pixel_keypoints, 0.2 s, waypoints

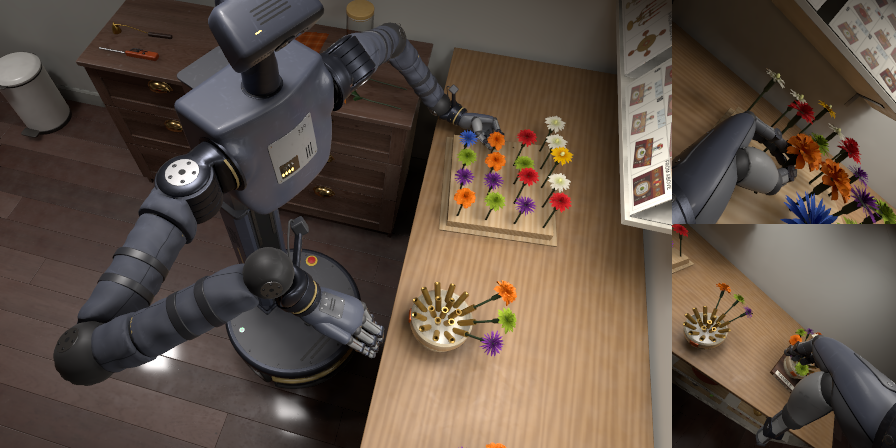R 11 179 877, 1 54 84, 98 16 -11, 96, tips 15 -12 123, 21 106 124, 4 106 125, -13 107 122, -28 104 102. L 479 -240 1526, 25 89 -39, -97 24 -8, 5, tips 15 -34 124, 24 -54 126, 6 -54 125, -10 -41 58, -21 -41 52. Base. Camera 2076, -1 -54 -84

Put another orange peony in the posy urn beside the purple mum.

R506609500t500500500 L644325488655374487661372487t501488496i498507497m500503498r499499499l500500500
